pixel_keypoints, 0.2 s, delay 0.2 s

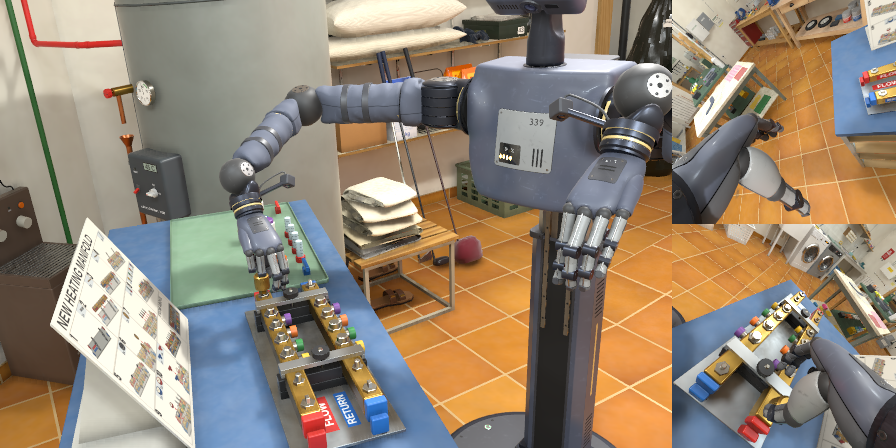R -126 112 1286, 8 92 38, 44 31 -84, 50, tips 17 9 125, 23 75 125, 6 74 125, -10 40 66, -21 39 60. L 318 46 817, 8 92 38, 70 -32 64, 96, tips 15 12 123, 21 -106 124, 4 -106 125, -13 -107 122, -28 -104 102. Base. Camera 682, -8 -92 -38

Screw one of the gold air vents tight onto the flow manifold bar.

R422506482424582479435598487t498513499i500500500m500500500r500500500l500500500 L753419499 B500500501
